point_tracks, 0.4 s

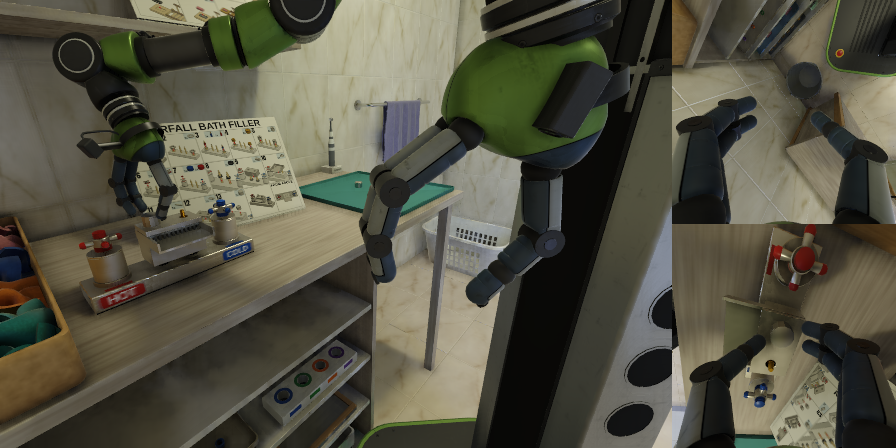R -334 -28 570, -7 92 38, -93 -20 30, 39, tips 0 -29 145, 12 27 146, -12 28 147. L 69 31 223, -35 88 33, 94 31 17, 60, tips 0 39 145, 12 -38 146, -12 -38 146. Base. Camera 314, -2 -93 -36
0: (136.2, 138.0, 0.524)
1: (159.9, 210.3, 0.561)
2: (134.5, 204.1, 0.579)
3: (0.000, -0.029, 0.145)
4: (0.012, 0.027, 0.146)
5: (-0.012, 0.028, 0.147)
10: (528.8, 94.0, 0.184)
11: (483.1, 284.3, 0.230)
12: (381.8, 251.4, 0.216)
13: (0.000, 0.039, 0.145)
14: (0.012, -0.038, 0.146)
15: (-0.012, -0.038, 0.146)
base: (0.000, 0.000, 0.000)

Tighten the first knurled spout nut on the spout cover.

0: (136.8, 136.6, 0.531)
1: (166.7, 203.8, 0.589)
2: (129.1, 209.0, 0.553)
4: (0.012, 0.028, 0.146)
5: (-0.012, 0.027, 0.147)
10: (530.9, 93.5, 0.184)
11: (485.2, 284.2, 0.230)
12: (382.8, 250.8, 0.216)
14: (0.012, -0.039, 0.147)
15: (-0.012, -0.039, 0.147)
